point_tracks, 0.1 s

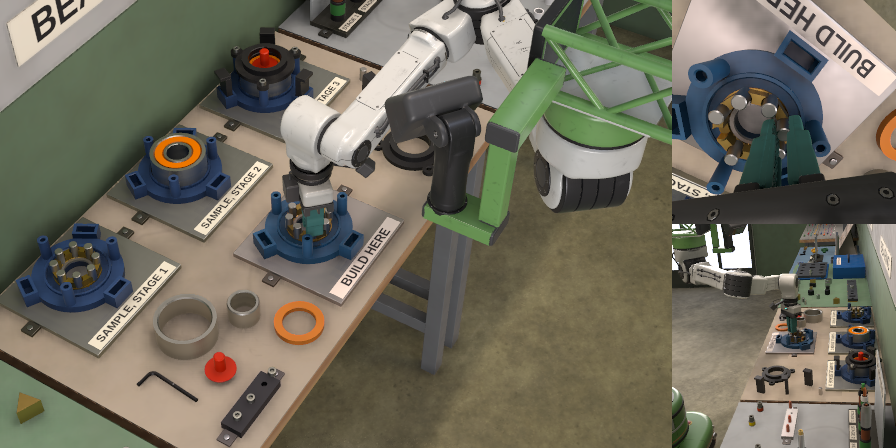R -39 1 1788, 0 68 74, 25 71 -65, 13. Base. Camera 1364, 0 -68 -73
0: (310.8, 172.6, 1.700)
1: (309.6, 216.5, 1.799)
2: (314.1, 230.3, 1.778)
base: (0.000, 0.000, 0.000)

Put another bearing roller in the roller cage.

0: (310.8, 174.6, 1.703)
1: (309.8, 219.0, 1.801)
2: (313.8, 231.2, 1.782)
